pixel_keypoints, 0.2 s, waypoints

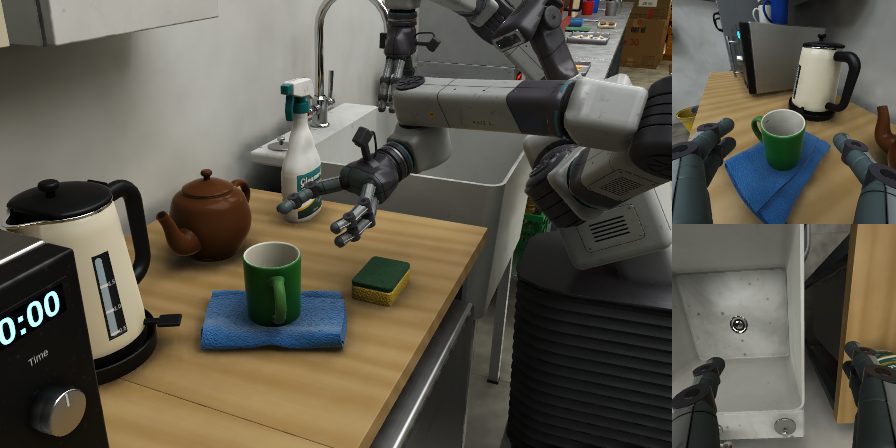R 136 -269 1387, 0 92 40, -42 37 -83, 126, tips 0 -75 146, 12 74 147, -12 74 147. L -31 -8 916, -73 53 -45, -64 -29 71, 108, tips 0 63 145, 12 -62 147, -12 -62 147. Camera 501, 0 -92 -40

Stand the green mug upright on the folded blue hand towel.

R564225500573301500550322500 L541394491454438491511472490t500500500i500499500m500500500
